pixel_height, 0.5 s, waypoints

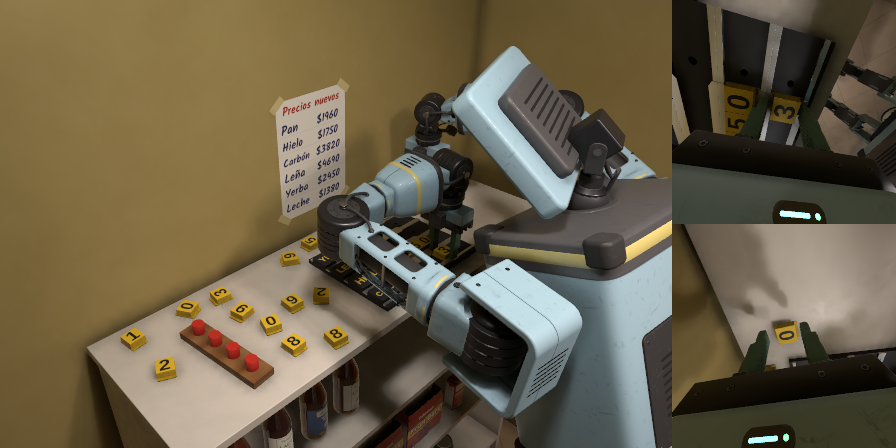R 229 704 1367, -1 100 0, 74 1 -67, 44. L 239 736 1094, 1 100 0, 69 0 -72, 44. Base. Camera 766, -1 52 85, 100 1 0

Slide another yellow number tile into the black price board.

R423182062 L440244049 B500500500
